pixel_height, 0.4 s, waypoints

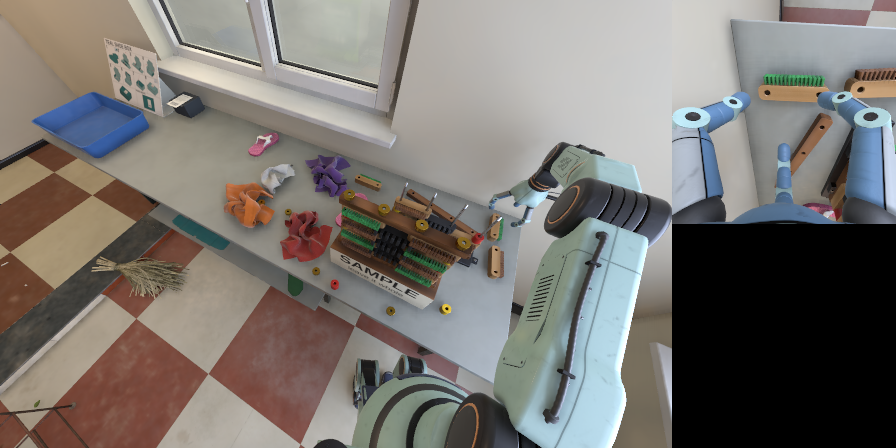R 612 668 490, 4 100 7, -82 8 -57, 85, tips 0 -50 146, 44 25 147, -44 25 147. Base. Camera 774, 0 84 55, 100 0 0

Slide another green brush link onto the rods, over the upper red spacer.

R507210106500500500501t500499500i500500500m500500500 B488471501
